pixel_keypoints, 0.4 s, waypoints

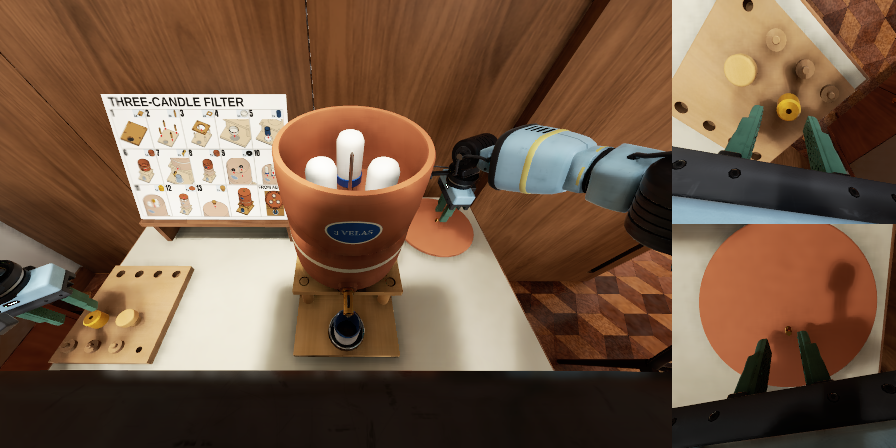R 316 -32 668, 1 63 78, 0 -78 63, 31. L -538 180 460, 0 63 78, -87 38 -30, 46. Base. Head 0 51. Camera 553, 0 -63 -78

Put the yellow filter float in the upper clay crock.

R621436500 L198613596237653579273630577
